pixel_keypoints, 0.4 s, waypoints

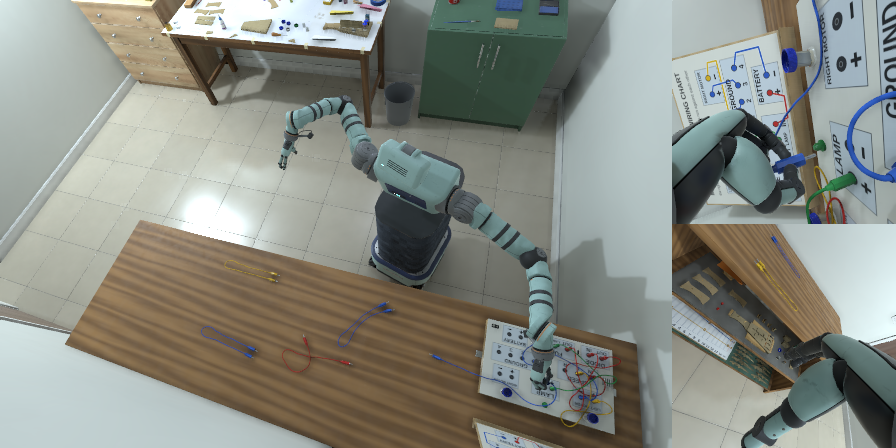R -215 -297 1607, 1 37 93, -55 77 -31, 81, tips 13 -10 103, 18 89 104, 3 90 105. L 702 536 1149, 63 72 30, 66 -70 28, 2, tips 15 -26 91, 16 -44 93, 5 -38 51. Base. Camera 1446, -13 -45 -88

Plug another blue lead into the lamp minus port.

R449381500 L688707530705736528704741530t501487493i503513491m500500500 B500500500
